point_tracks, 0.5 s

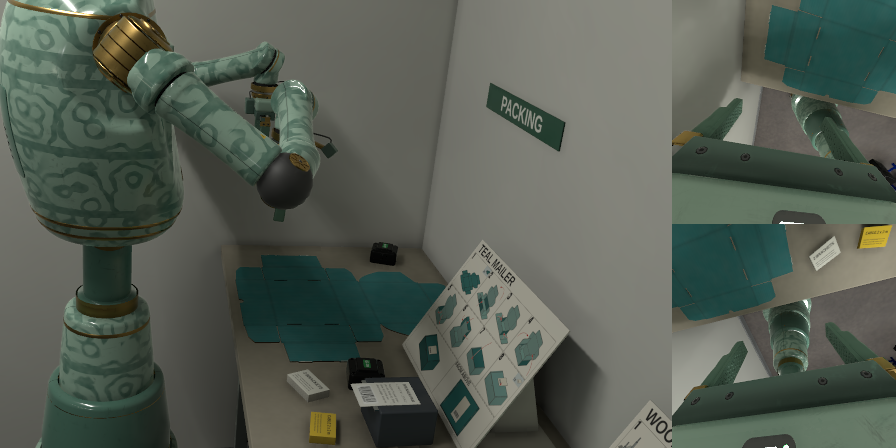R -120 -41 1619, -20 91 36, 16 39 -91, 110. L -191 -204 2038, -10 94 34, 20 35 -91, 110. Base. Camera 869, 10 -93 -34
0: (285.9, 146.4, 1.576)
1: (272.7, 191.3, 1.678)
2: (278.6, 215.2, 1.560)
10: (263.0, 95.7, 1.997)
11: (262.6, 149.4, 1.978)
12: (256.7, 136.0, 2.097)
base: (0.000, 0.000, 0.000)

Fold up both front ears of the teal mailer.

0: (288.5, 144.6, 1.576)
1: (279.0, 192.0, 1.676)
2: (287.1, 213.5, 1.557)
10: (263.0, 95.6, 1.997)
11: (262.7, 149.4, 1.978)
12: (256.7, 135.9, 2.097)
